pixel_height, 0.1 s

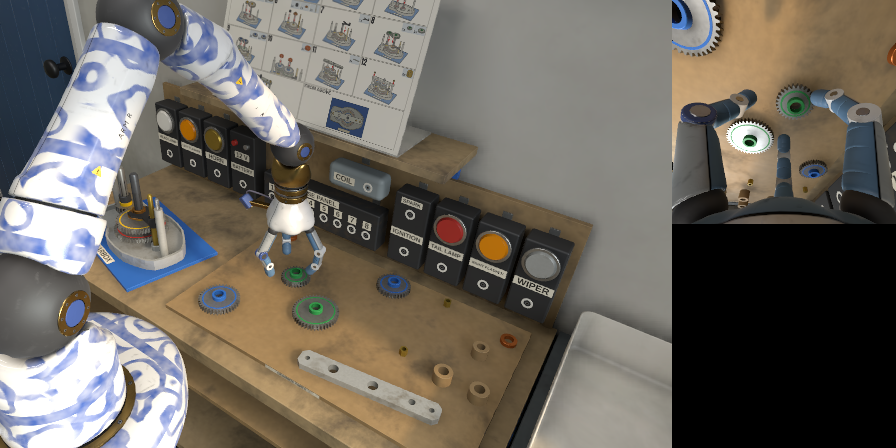R -51 622 809, -1 100 1, 77 0 64, 70, tips 0 -43 147, 37 21 147, -38 22 147. Base. Camera 685, 4 55 84, 100 -7 0

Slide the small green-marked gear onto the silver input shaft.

R288262059499500499501t500500500i500500500m500500500 B500500500
